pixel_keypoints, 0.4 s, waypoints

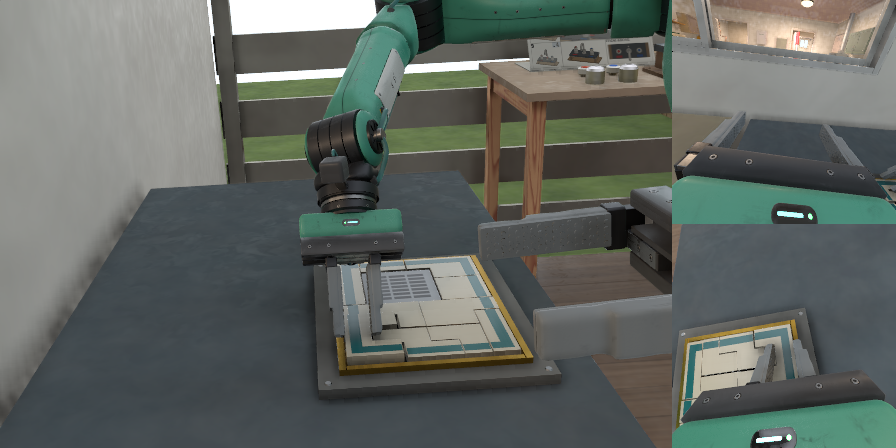R 23 107 754, 6 95 -30, -100 6 -2, 28. L 96 27 354, -99 12 3, -1 -30 95, 110. Base. Camera 414, -5 -93 -36

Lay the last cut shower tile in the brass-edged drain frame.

R512488499554643500485651500 L894538501660518501730665502 B500500500
